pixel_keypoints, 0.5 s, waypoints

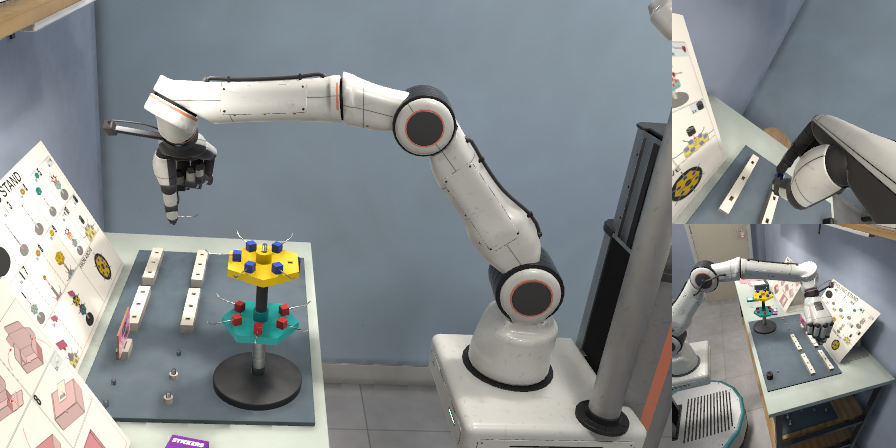R -323 -29 1428, -10 90 43, -8 -44 90, 0, tips 21 49 177, 23 78 178, 9 62 91, -14 58 81, -31 59 73. Base. Camera 721, 9 -91 -40

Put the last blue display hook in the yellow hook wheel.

R371376426369471428370464429t502511497i501490496m500502498r499503498l500501499 B500500500
